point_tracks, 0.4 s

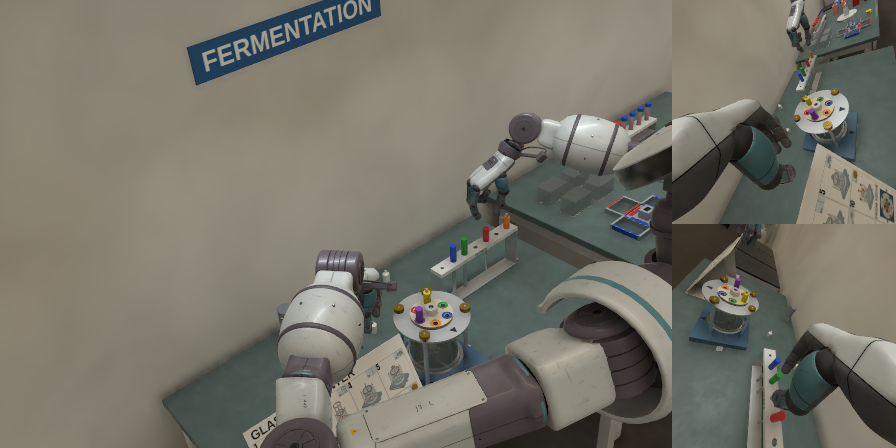R 417 -35 1940, 11 82 56, -97 21 -12, 18, tips 22 31 153, 23 85 155, 8 54 93. L 73 209 1565, 11 83 55, -17 56 -81, 30, tips 22 -33 153, 34 -84 155, 9 -83 154. Base. Camera 1378, -12 -82 -55
0: (486.3, 172.7, 1.873)
1: (492.4, 208.8, 1.942)
2: (479.3, 211.7, 1.937)
3: (0.022, 0.031, 0.153)
4: (0.023, 0.085, 0.155)
5: (0.008, 0.054, 0.093)
10: (362.9, 274.4, 1.499)
11: (366.2, 324.4, 1.545)
12: (369.2, 309.3, 1.586)
13: (0.022, -0.033, 0.153)
14: (0.034, -0.084, 0.155)
15: (0.009, -0.083, 0.154)
base: (0.000, 0.000, 0.000)

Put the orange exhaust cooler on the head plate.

0: (500.1, 166.8, 1.951)
1: (505.3, 201.0, 2.023)
2: (493.9, 205.0, 2.013)
10: (362.8, 274.3, 1.499)
11: (366.2, 324.4, 1.545)
12: (369.1, 309.2, 1.586)
13: (0.021, -0.033, 0.153)
14: (0.033, -0.084, 0.155)
